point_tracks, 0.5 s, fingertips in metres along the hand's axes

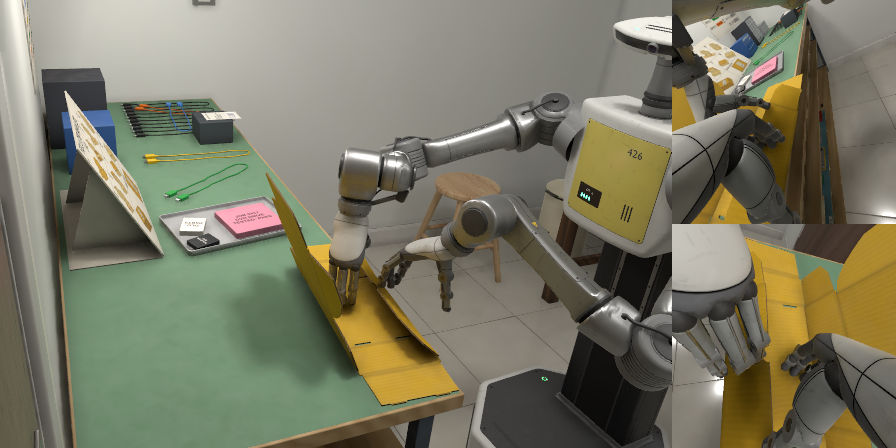R 39 110 1294, 5 63 77, -30 75 -60, 87, tips 10 0 133, 25 103 135, 7 103 135, -11 101 131. L 166 133 1246, -7 89 45, 79 32 -52, 104, tips 9 10 133, 25 -112 135, 6 -113 135, -14 -121 129. Base. Camera 1510, 7 -89 -44
0: (352.6, 240.7, 1.201)
1: (361.4, 256.3, 1.326)
2: (346.8, 298.3, 1.262)
3 thumb: (0.010, 0.000, 0.133)
4 index: (0.025, 0.103, 0.135)
5 middle: (0.007, 0.103, 0.135)
6 ring: (-0.011, 0.101, 0.131)
10: (428.0, 236.8, 1.193)
11: (447.6, 302.9, 1.214)
12: (393.2, 279.2, 1.278)
13 thumb: (0.009, 0.010, 0.133)
14 index: (0.025, -0.112, 0.135)
15 middle: (0.006, -0.113, 0.135)
16 ring: (-0.014, -0.121, 0.129)
base: (0.000, 0.000, 0.000)

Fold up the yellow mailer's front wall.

0: (356.0, 243.0, 1.232)
1: (361.7, 268.3, 1.348)
2: (348.2, 303.7, 1.273)
3 thumb: (0.011, 0.003, 0.134)
4 index: (0.028, 0.111, 0.133)
5 middle: (0.006, 0.102, 0.135)
10: (427.7, 238.0, 1.192)
11: (447.4, 304.0, 1.214)
12: (393.0, 280.4, 1.278)
16 ring: (-0.012, -0.114, 0.131)
base: (0.000, 0.000, 0.001)
